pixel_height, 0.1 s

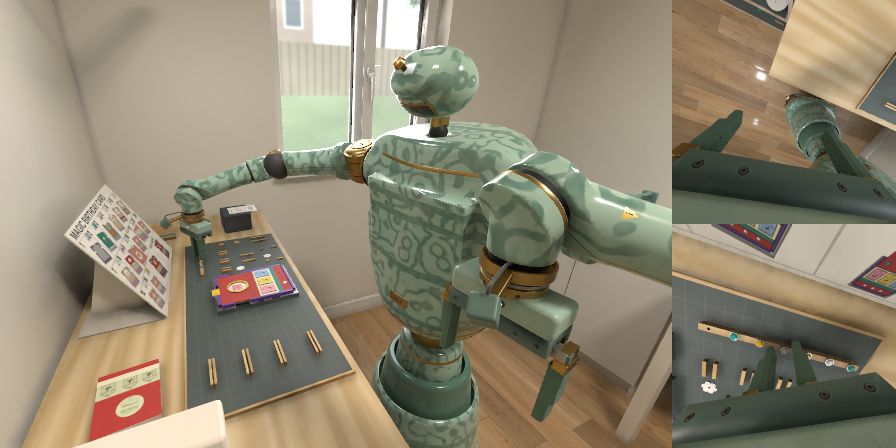R -453 518 964, 0 100 -1, -80 0 59, 23. L 186 305 288, 1 100 1, -55 0 83, 110. Base. Camera 555, 0 39 92, 100 -1 0

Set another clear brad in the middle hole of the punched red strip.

R199254033500500500500 L489367250
